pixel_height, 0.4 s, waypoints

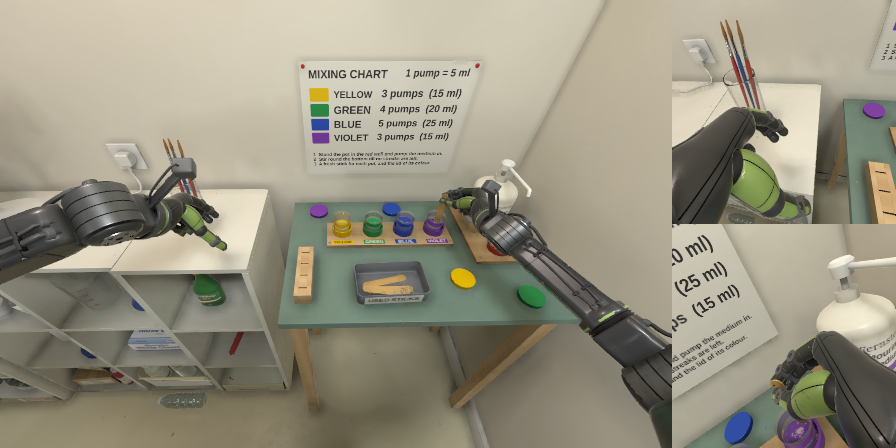R 301 456 588, -59 46 66, 71 -10 70, 0, tips 14 40 124, 23 53 124, 6 51 125, -10 43 56, -22 42 51. L -245 384 393, 40 89 23, 51 0 -86, 80, tips 15 1 124, 24 -94 125, 6 -94 125, -10 -40 66, -21 -39 60. Base. Head 0 43. Camera 578, 0 68 73, 100 0 0

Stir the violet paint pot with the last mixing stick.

R444198121t500512495i499495498m499493496r500500499l500500500 L214229194500500500501t500500500i500500500m500500500r500500500l500500499 B500500500
